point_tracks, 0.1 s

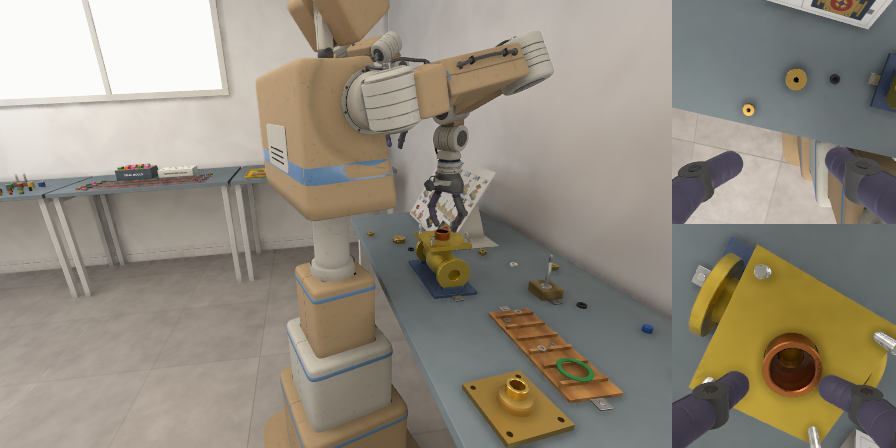R 305 0 948, 5 94 34, -55 -26 80, 42, tips 0 -29 146, 0 29 146. L 204 -279 1173, 5 94 34, 38 29 -88, 50, tips 0 33 146, 0 -33 147. Base. Camera 504, -5 -94 -34
0: (446.9, 181.0, 0.908)
1: (453.3, 226.1, 0.923)
2: (435.6, 220.4, 0.973)
3: (0.000, -0.029, 0.146)
4: (0.000, 0.029, 0.146)
10: (394.3, 105.7, 1.133)
11: (399.4, 143.3, 1.143)
12: (388.7, 141.6, 1.204)
13: (0.000, 0.033, 0.146)
14: (0.000, -0.033, 0.147)
base: (0.000, 0.000, 0.000)

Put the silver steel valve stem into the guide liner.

0: (460.4, 174.9, 0.888)
1: (464.7, 220.5, 0.909)
2: (449.8, 216.2, 0.947)
3: (0.000, -0.025, 0.146)
4: (0.000, 0.024, 0.146)
